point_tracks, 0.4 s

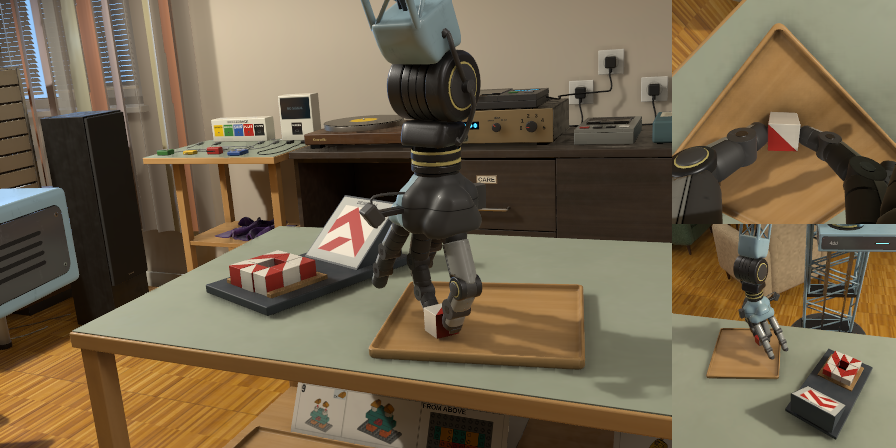R 133 105 923, 7 96 28, -37 -23 90, 28, tips 0 -28 176, 30 117 163, 0 24 178, -30 116 164. Camera 380, -9 -97 -25
0: (437.0, 214.7, 0.890)
1: (449.8, 312.4, 0.902)
2: (430.7, 299.8, 0.945)
3: (0.000, -0.028, 0.176)
4: (0.030, 0.117, 0.163)
5: (0.000, 0.024, 0.178)
6: (-0.030, 0.116, 0.164)

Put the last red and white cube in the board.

0: (406.2, 198.6, 0.904)
1: (418.3, 292.7, 0.923)
2: (401.5, 285.9, 0.950)
3: (0.000, -0.023, 0.175)
4: (0.030, 0.104, 0.172)
5: (0.000, 0.018, 0.176)
6: (-0.030, 0.105, 0.171)
